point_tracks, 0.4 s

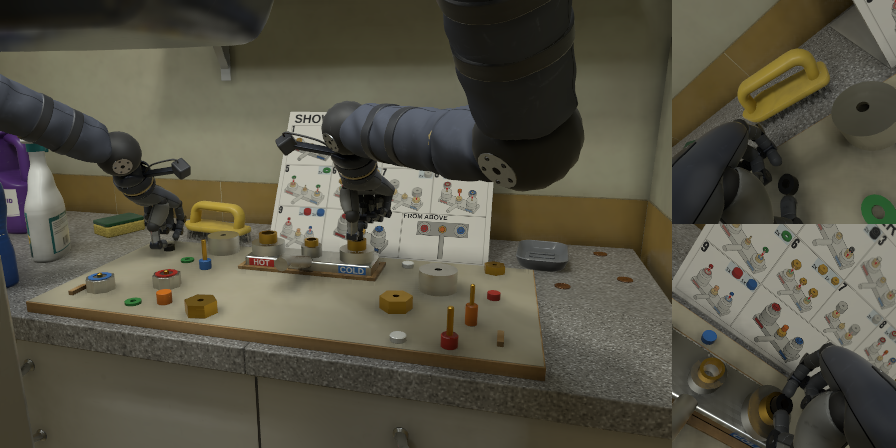R 38 24 915, 2 96 29, 30 -28 91, 7, tips 18 31 107, 18 61 108, 6 45 62, -10 43 56, -22 42 51. L -319 41 1059, 2 96 29, -20 29 -94, 20, tips 17 -22 106, 17 -71 108, 6 -44 74, -10 -40 66, -21 -39 59. Camera 335, -1 -97 -26
0: (356.9, 166.0, 0.881)
1: (355.5, 239.9, 0.903)
2: (359.8, 234.9, 0.928)
3: (0.018, 0.031, 0.107)
4: (0.018, 0.061, 0.108)
5: (0.006, 0.045, 0.062)
6: (-0.010, 0.043, 0.056)
7: (-0.022, 0.042, 0.051)
10: (162.0, 183.5, 1.024)
11: (163.6, 248.0, 1.040)
12: (173.7, 241.2, 1.078)
13: (0.017, -0.022, 0.106)
14: (0.017, -0.071, 0.108)
15: (0.006, -0.044, 0.074)
16: (-0.010, -0.040, 0.066)
17: (-0.021, -0.039, 0.059)

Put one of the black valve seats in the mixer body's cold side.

0: (356.2, 164.9, 0.881)
1: (355.3, 238.2, 0.906)
2: (358.5, 234.5, 0.924)
3: (0.018, 0.036, 0.104)
4: (0.019, 0.054, 0.105)
5: (0.006, 0.045, 0.063)
6: (-0.011, 0.042, 0.056)
10: (162.0, 183.5, 1.024)
11: (163.5, 248.0, 1.040)
12: (173.7, 241.2, 1.078)
